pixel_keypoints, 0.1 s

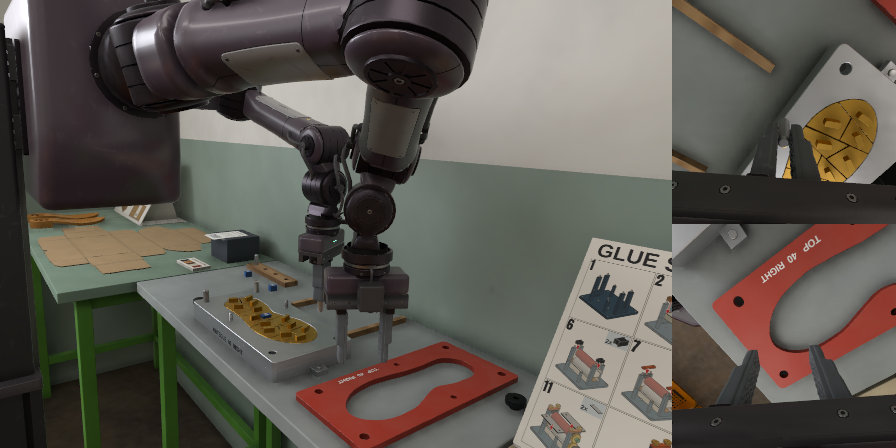R 37 182 681, -3 98 19, 99 1 13, 48. L -29 134 934, -4 98 19, -39 16 -91, 11. Base. Camera 399, 3 -98 -19

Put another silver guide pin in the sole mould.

R529568500 L495521449491619455495613445 B500500500
